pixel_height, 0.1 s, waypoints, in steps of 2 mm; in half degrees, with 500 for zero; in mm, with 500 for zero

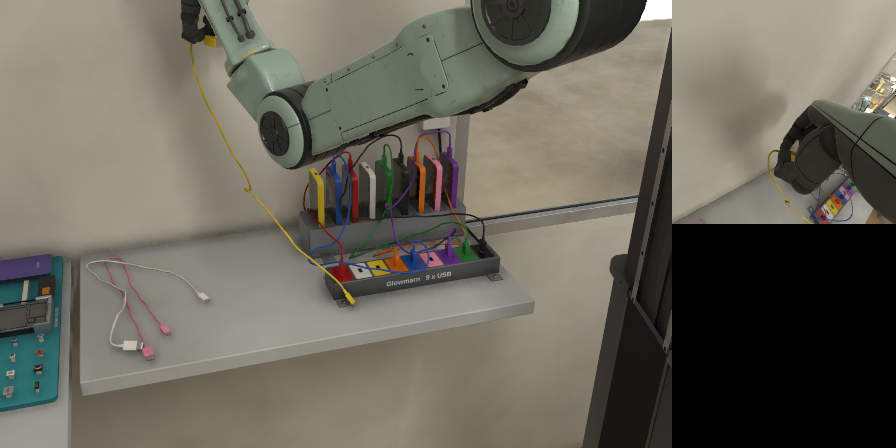R -227 339 1288, -28 94 19, 55 0 83, 0, tips 23 49 129, 25 62 131, 8 54 76, -14 52 68. Camera 1612, 0 47 88, 100 1 0

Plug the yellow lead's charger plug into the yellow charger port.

R191042636t505530477i507472475m500500500r500500500
